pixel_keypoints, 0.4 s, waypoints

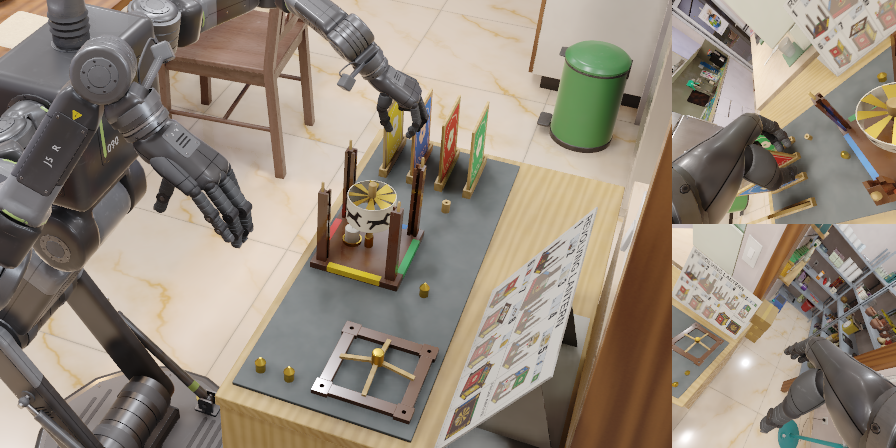R -168 -10 1179, -3 77 64, 94 25 -25, 96, tips 15 -12 123, 21 106 124, 4 106 125, -13 107 122, -28 104 102. L 129 -195 1904, 3 67 74, -96 -19 21, 28, tips 15 -25 125, 23 -68 125, 6 -69 125, -10 -40 66, -22 -39 59. Base. Camera 2119, 3 -77 -64

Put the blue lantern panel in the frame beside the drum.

R361368500326468500408502500 L587246565576303566595310566t500499500i500501500m500500500r500500500l500500500 B500500500
